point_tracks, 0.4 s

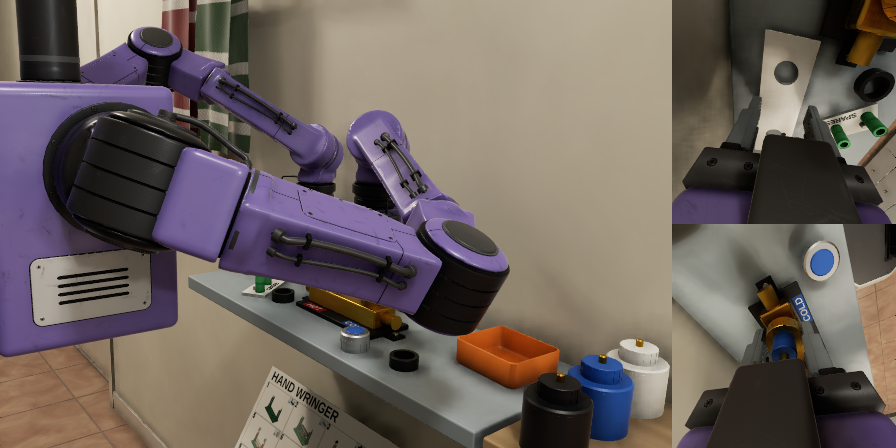R 54 91 946, -3 98 21, -93 5 -36, 43. L -38 76 1160, -2 98 21, -79 11 -61, 55. Base. Camera 347, 3 -98 -21
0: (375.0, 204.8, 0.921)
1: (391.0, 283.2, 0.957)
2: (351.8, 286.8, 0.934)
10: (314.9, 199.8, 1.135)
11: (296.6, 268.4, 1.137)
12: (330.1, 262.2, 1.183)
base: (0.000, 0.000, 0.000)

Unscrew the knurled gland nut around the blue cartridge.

0: (375.1, 204.9, 0.921)
1: (385.1, 282.2, 0.962)
2: (357.8, 288.0, 0.930)
10: (316.0, 201.7, 1.127)
11: (297.5, 270.9, 1.129)
12: (331.3, 264.6, 1.174)
